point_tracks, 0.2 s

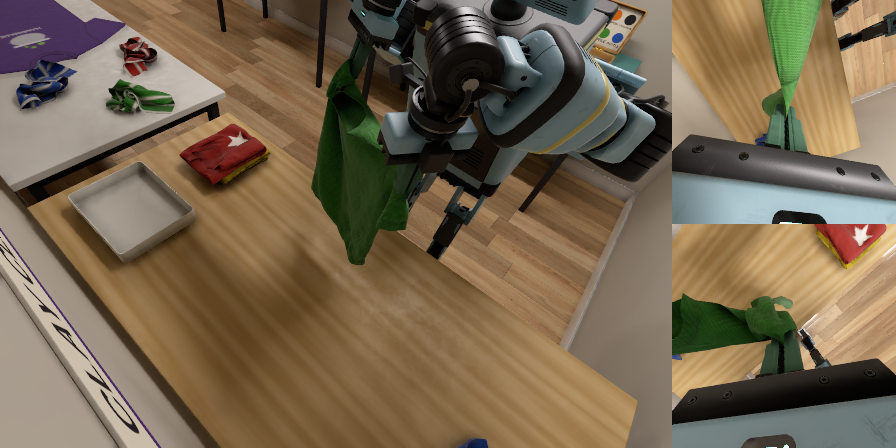R 35 -316 741, -34 64 69, -31 -77 56, 4. L 104 -60 541, -12 53 84, 97 -11 20, 2. Base. Camera 844, 10 -62 -78
0: (376.3, 8.0, 0.658)
1: (354.0, 72.4, 0.734)
2: (350.1, 66.3, 0.747)
10: (431.5, 122.0, 0.441)
11: (411.1, 182.4, 0.544)
12: (397.2, 183.7, 0.539)
base: (0.000, 0.000, 0.000)

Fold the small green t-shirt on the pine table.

0: (383.8, 12.3, 0.665)
1: (361.1, 74.7, 0.745)
2: (358.7, 69.4, 0.757)
10: (412.6, 122.7, 0.447)
11: (396.8, 185.5, 0.547)
12: (384.0, 185.6, 0.544)
